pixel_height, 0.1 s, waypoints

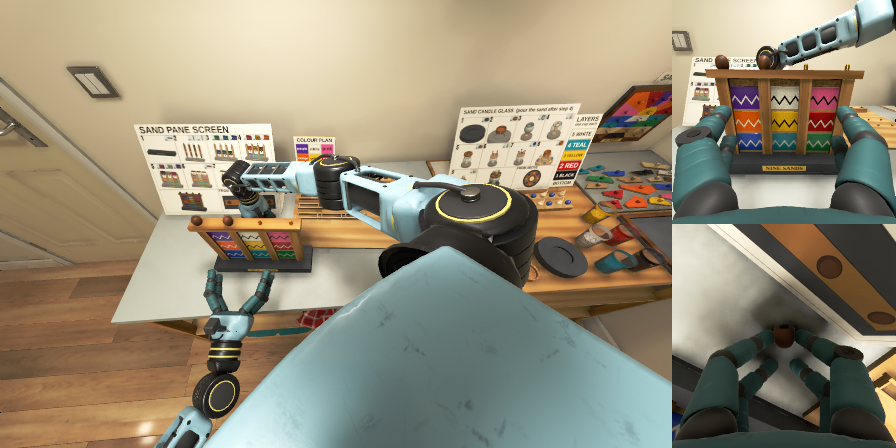R -257 643 441, 0 100 -1, 79 1 61, 18, tips 18 -17 132, 19 18 132, -19 14 131, -19 -15 131. L -223 510 197, 1 -9 100, 100 0 -1, 110, tips 19 63 131, 19 -63 131, -19 -63 131, -19 63 131. Base. Head -49 55. Camera 659, 0 82 57, 100 0 0

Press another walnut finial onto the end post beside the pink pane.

R261223017501499500499t500499499i500499500m500492500r500508500 L241276149499500500499i500500500m500500499r500500500 B500499501 E502497
